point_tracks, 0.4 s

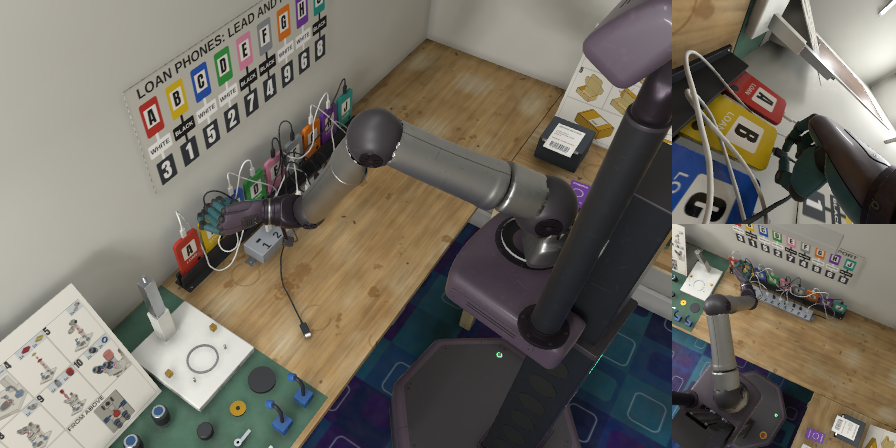R -294 -39 1341, -84 -42 33, -54 59 -61, 1, tips 16 36 106, 19 58 108, 6 45 62, -10 43 56, -22 42 51. Base. Camera 1168, 0 -65 -76
0: (245.5, 228.5, 1.301)
1: (205.8, 202.7, 1.348)
2: (199.5, 208.1, 1.335)
3: (0.016, 0.036, 0.106)
4: (0.019, 0.058, 0.108)
5: (0.006, 0.045, 0.062)
6: (-0.010, 0.043, 0.056)
7: (-0.022, 0.042, 0.051)
base: (0.000, 0.000, 0.000)

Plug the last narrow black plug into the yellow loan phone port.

0: (247.4, 230.5, 1.311)
1: (207.1, 204.7, 1.354)
2: (201.1, 209.7, 1.340)
3: (0.020, 0.054, 0.095)
4: (0.022, 0.040, 0.095)
6: (-0.010, 0.043, 0.055)
